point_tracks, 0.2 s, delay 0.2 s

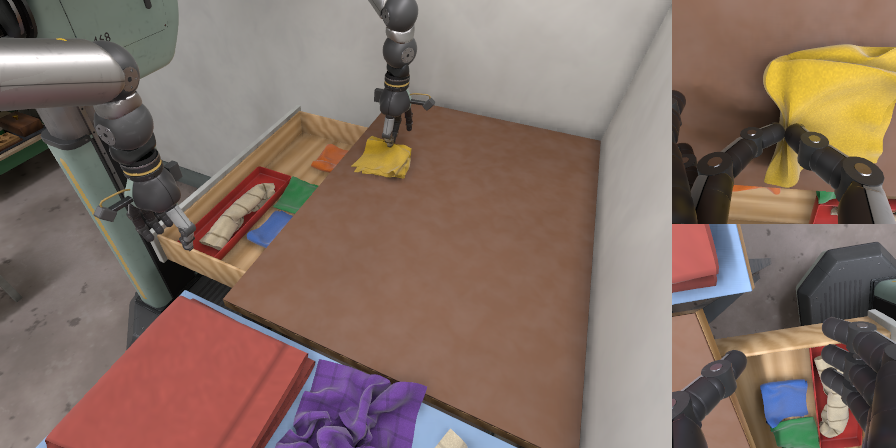R -306 20 743, 1 72 70, -85 -36 38, 60, tips 0 -39 145, 23 38 147, 0 38 147, -23 38 146. L 148 -225 1059, 2 72 70, -43 64 -64, 0, tips 0 10 145, 23 -81 144, 0 -7 147, -23 -83 143. Base. Camera 1429, -2 -71 -70
0: (149.5, 183.1, 0.659)
1: (186.0, 241.8, 0.728)
2: (156.5, 225.9, 0.758)
3: (0.000, -0.039, 0.145)
4: (0.023, 0.038, 0.147)
5: (0.000, 0.038, 0.147)
6: (-0.023, 0.038, 0.146)
10: (394.5, 96.1, 0.975)
11: (389.4, 140.3, 1.053)
12: (391.9, 136.5, 1.065)
13: (0.000, 0.010, 0.145)
14: (0.023, -0.081, 0.144)
15: (0.000, -0.007, 0.147)
16: (-0.023, -0.083, 0.143)
base: (0.000, 0.000, 0.000)

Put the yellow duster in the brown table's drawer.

0: (149.3, 183.2, 0.659)
1: (186.0, 241.9, 0.727)
2: (156.3, 225.9, 0.758)
3: (0.000, -0.040, 0.145)
6: (-0.023, 0.038, 0.147)
10: (394.3, 95.0, 0.971)
11: (389.1, 139.3, 1.049)
12: (391.7, 135.5, 1.062)
13: (0.000, -0.005, 0.138)
14: (0.023, -0.078, 0.145)
15: (0.000, 0.016, 0.134)
16: (-0.023, -0.088, 0.140)
